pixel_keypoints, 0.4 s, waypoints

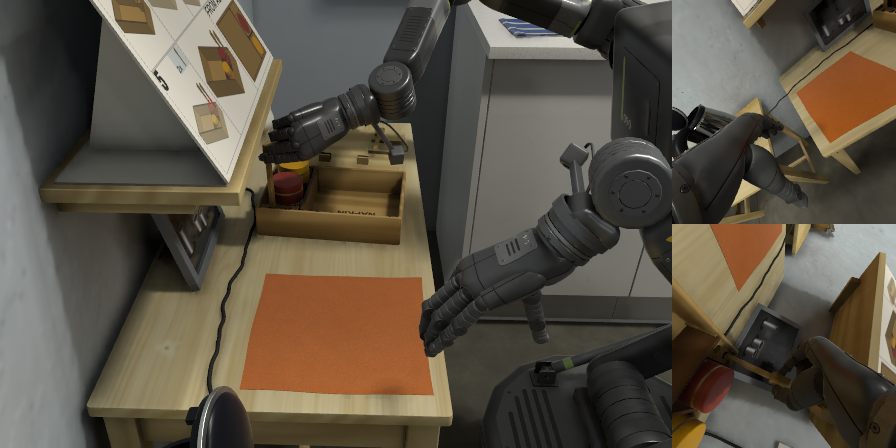R -107 -118 1103, -82 14 56, -43 50 -75, 7, tips 16 31 124, 16 62 126, 6 45 63, -10 43 56, -22 41 51. L 161 117 720, 0 85 53, 100 2 -3, 96, tips 15 12 123, 21 -106 124, 4 -106 125, -13 -107 122, -28 -104 102. Base. Camera 641, 0 -85 -53

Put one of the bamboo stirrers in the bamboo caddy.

R493373503437392500431401505t500509497i501490497m500500500r500500500l501499500 L661522500701662500594658500 B500500500
